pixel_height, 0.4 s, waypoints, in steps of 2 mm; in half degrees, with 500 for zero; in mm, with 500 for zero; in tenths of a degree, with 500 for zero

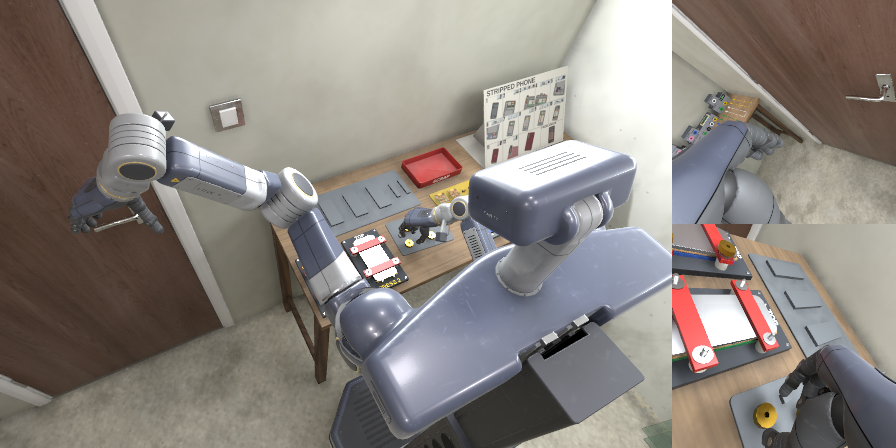R 284 1010 710, 0 100 0, -88 0 48, 22, tips 15 21 125, 15 73 126, 6 44 74, -10 40 66, -21 39 60. L -348 552 407, 0 100 0, 98 0 -18, 96, tips 15 12 123, 21 -106 124, 4 -106 125, -13 -107 122, -28 -104 102. Base. Camera 1919, 3 80 60, 100 -4 0

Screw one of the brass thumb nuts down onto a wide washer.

R408241441500500500501t500500500i500500500m499500500r499500500l500500500 L125221684 B500500500
